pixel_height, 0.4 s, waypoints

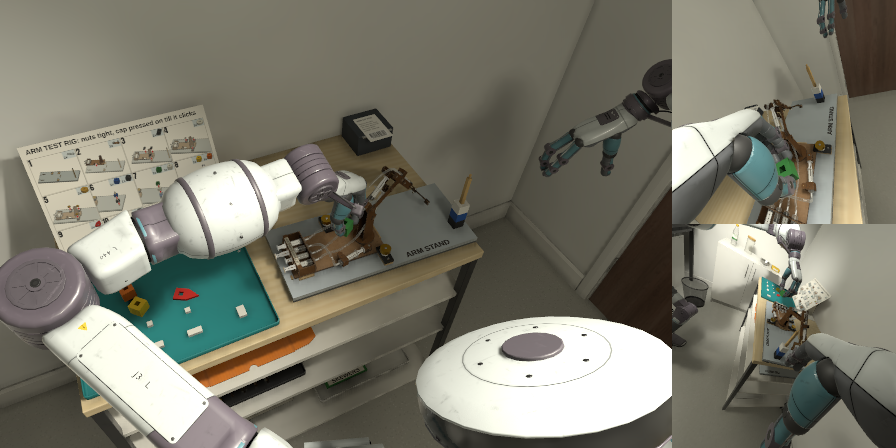R 605 793 904, -1 100 0, -100 -1 -1, 119, tips 21 -14 152, 30 130 154, 6 130 155. L 51 830 749, 0 100 0, -48 0 -88, 25, tips 23 -34 153, 34 -80 154, 9 -80 154. Base. Camera 1015, 3 75 67, 100 -4 0

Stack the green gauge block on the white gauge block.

R576168222500500500500t500500500i500500500m500500500 L400193215500530499486t502487497i499507498m499505498 B500500500
